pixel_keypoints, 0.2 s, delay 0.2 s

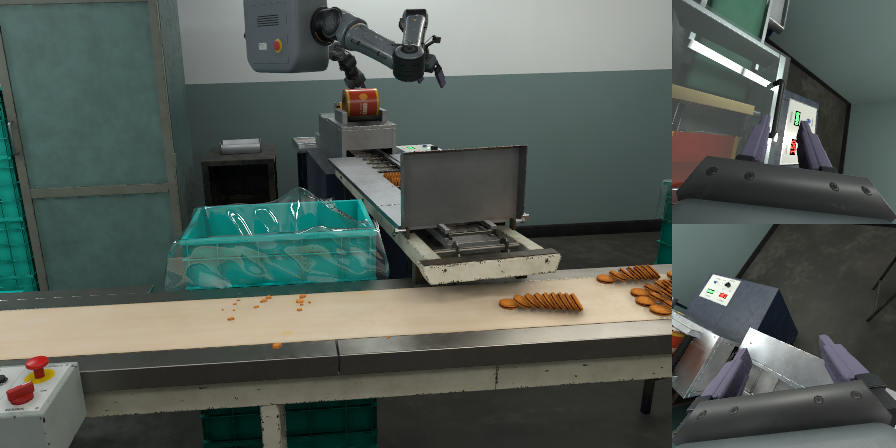R 364 -546 2213, 42 54 73, 70 32 -64, 94. L 127 -669 2960, 34 52 79, 84 -55 0, 39. Base. Camera 1472, -3 -96 -29

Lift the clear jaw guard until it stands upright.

R584251500 L520296518530317517523323517 B500500500
